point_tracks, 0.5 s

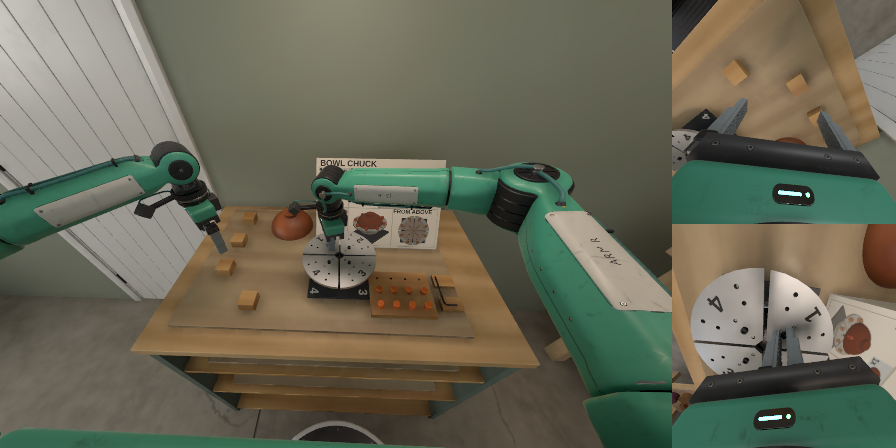R -17 62 666, -1 75 67, -27 -64 71, 8. L -323 34 588, 0 75 66, -69 -48 54, 104. Base. Camera 603, 0 -75 -66
0: (329.1, 212.4, 0.586)
1: (330.6, 247.2, 0.656)
2: (328.2, 240.4, 0.677)
10: (193.0, 198.2, 0.509)
11: (203.2, 224.4, 0.622)
12: (221.7, 248.7, 0.555)
base: (0.000, 0.000, 0.000)

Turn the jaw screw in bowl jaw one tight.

0: (328.8, 212.5, 0.586)
1: (326.7, 245.6, 0.661)
2: (331.4, 241.9, 0.672)
10: (193.1, 198.2, 0.509)
11: (203.3, 224.4, 0.622)
12: (221.8, 248.7, 0.555)
